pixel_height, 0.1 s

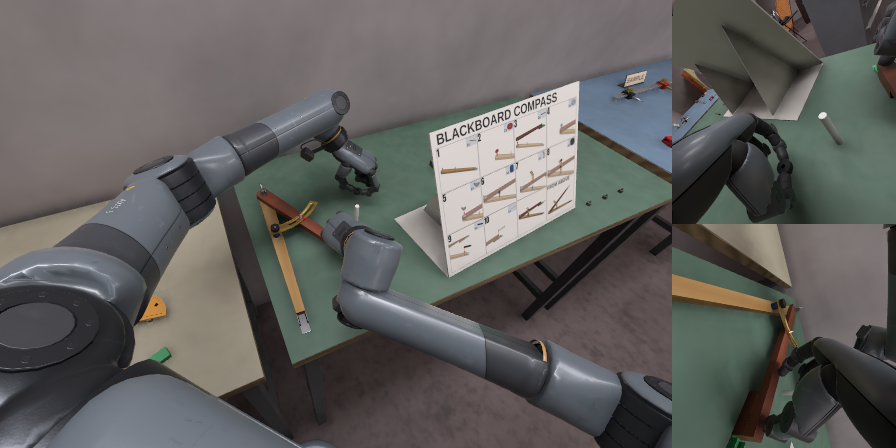R 32 521 401, 34 84 42, -70 -8 71, 36, tips 17 11 123, 27 82 125, 6 44 75, -13 40 67. L 57 537 581, 3 100 -1, -98 3 18, 6, tips 17 -29 107, 25 -59 109, 6 -45 64, -13 -42 57. Base. Head 25 49. Camera 571, 0 75 66, 100 0 0

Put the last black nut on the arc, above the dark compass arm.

R351248037499501500499t508501500i500500499m500500500r500500500 L344185037501471500494t501493496i499509495m500500500r500501500 B500500500
